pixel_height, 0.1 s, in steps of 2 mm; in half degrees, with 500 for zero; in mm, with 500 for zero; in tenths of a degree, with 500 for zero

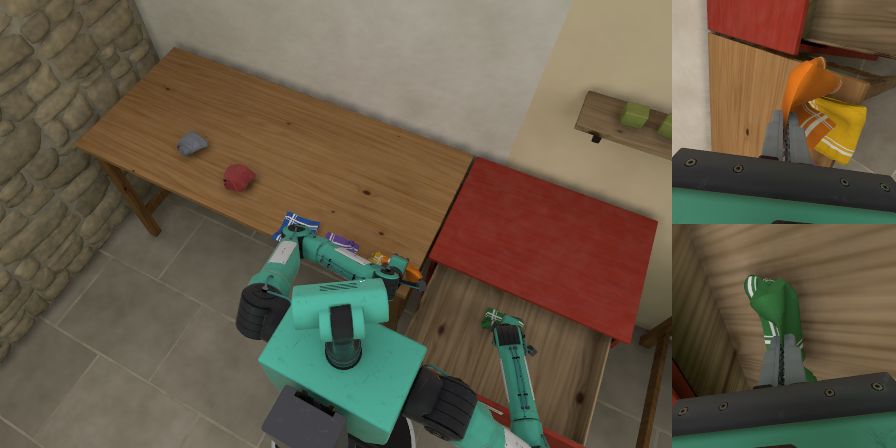R 526 1679 582, 23 87 44, -40 49 -77, 3. L 159 1396 691, 34 70 63, -32 71 -63, 4. Base. Camera 2385, -3 85 52, 100 4 0

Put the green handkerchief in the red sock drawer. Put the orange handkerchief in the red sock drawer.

R500332348507500496497 L401265495500500500502 B500500500
